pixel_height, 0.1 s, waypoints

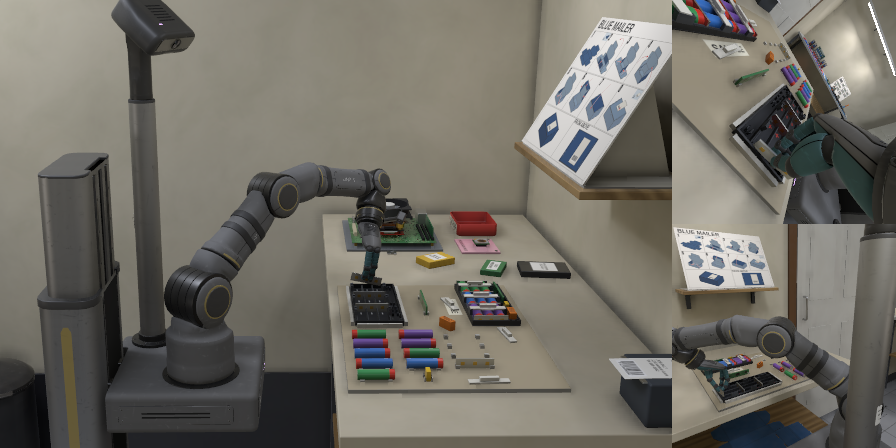R 77 626 1819, -17 98 -8, 3 -7 -100, 0, tips 13 34 104, 21 43 106, 5 43 105. Base. Camera 668, 0 27 96, 100 -1 0

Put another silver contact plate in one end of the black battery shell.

R368276039500500492500t506535477i493479489m498482488 B500499499
